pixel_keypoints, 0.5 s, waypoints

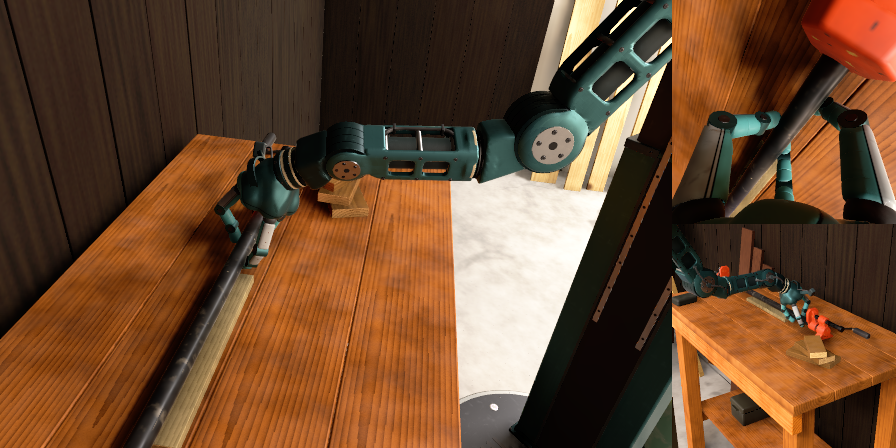R -149 29 857, -44 70 56, 88 46 12, 40, tips 0 -13 145, 31 18 155, -32 19 155. Camera 532, 6 -84 -55

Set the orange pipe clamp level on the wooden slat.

R436445501393515501423538501t500495498i516509500m485508500
